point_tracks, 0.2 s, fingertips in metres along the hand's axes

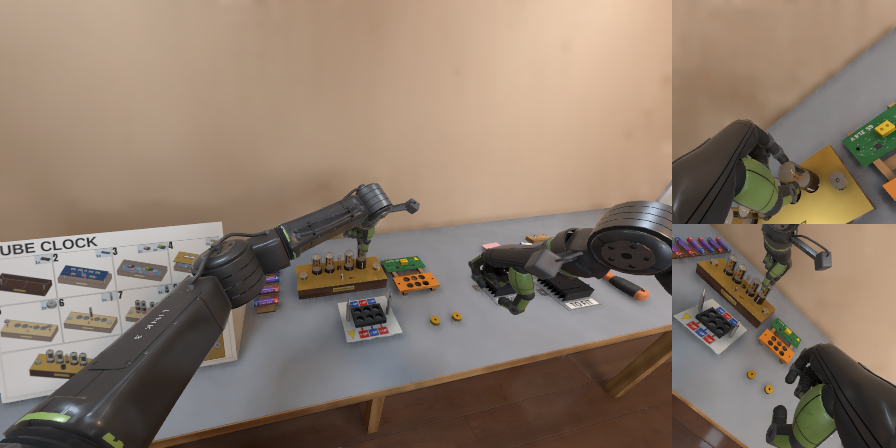R 289 135 451, 1 86 51, -31 -48 82, 17, tips 17 24 106, 17 70 108, 6 44 74, -10 41 66, -22 39 60. L 73 66 693, 0 85 53, 17 52 -84, 12, tips 15 -29 124, 15 -67 125, 7 -45 63, -10 -43 56, -22 -42 51. Base. Camera 1327, 0 -85 -52
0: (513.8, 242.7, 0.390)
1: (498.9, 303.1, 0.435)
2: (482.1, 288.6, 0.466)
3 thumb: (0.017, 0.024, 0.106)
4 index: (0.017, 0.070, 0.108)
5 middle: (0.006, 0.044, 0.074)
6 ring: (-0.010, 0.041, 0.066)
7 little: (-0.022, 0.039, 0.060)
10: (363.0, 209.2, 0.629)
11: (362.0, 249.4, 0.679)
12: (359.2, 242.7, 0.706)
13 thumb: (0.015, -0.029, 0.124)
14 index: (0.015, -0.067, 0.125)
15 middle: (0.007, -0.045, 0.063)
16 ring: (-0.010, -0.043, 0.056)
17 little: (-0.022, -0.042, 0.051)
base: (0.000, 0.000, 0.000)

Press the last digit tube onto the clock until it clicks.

0: (513.6, 242.7, 0.390)
1: (498.9, 303.2, 0.435)
2: (482.0, 288.5, 0.466)
3 thumb: (0.017, 0.024, 0.107)
5 middle: (0.006, 0.044, 0.073)
7 little: (-0.021, 0.039, 0.060)
10: (363.0, 210.6, 0.631)
11: (361.5, 249.3, 0.687)
12: (359.7, 245.1, 0.703)
13 thumb: (0.016, -0.039, 0.121)
14 index: (0.017, -0.057, 0.123)
16 ring: (-0.010, -0.043, 0.055)
